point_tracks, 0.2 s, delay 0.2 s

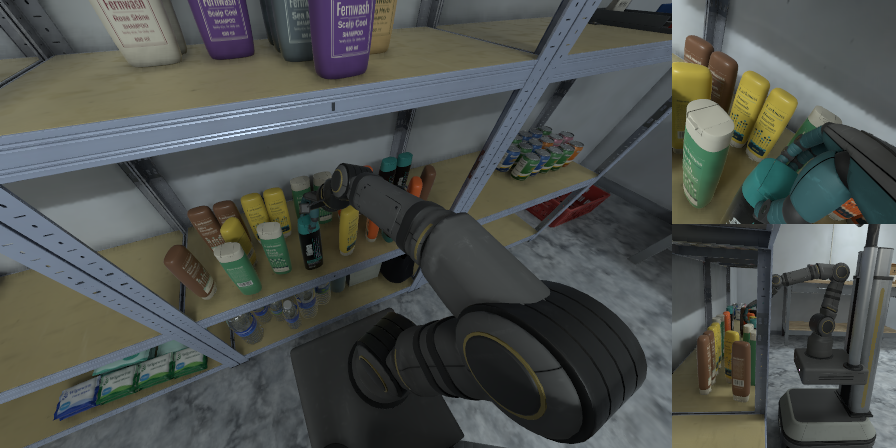R -75 -6 581, -28 74 62, -39 -67 63, 37, tips 12 13 104, 18 62 105, 3 63 105. Base. Camera 640, 0 -66 -75
0: (316.6, 181.2, 0.507)
1: (309.6, 228.1, 0.563)
2: (302.7, 213.5, 0.598)
3: (0.012, 0.013, 0.104)
4: (0.018, 0.062, 0.105)
5: (0.003, 0.063, 0.105)
base: (0.000, 0.000, 0.000)

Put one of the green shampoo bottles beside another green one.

0: (301.0, 175.3, 0.479)
1: (302.4, 228.3, 0.535)
2: (293.8, 204.8, 0.589)
3: (0.012, -0.001, 0.104)
4: (0.018, 0.079, 0.105)
5: (0.003, 0.078, 0.105)
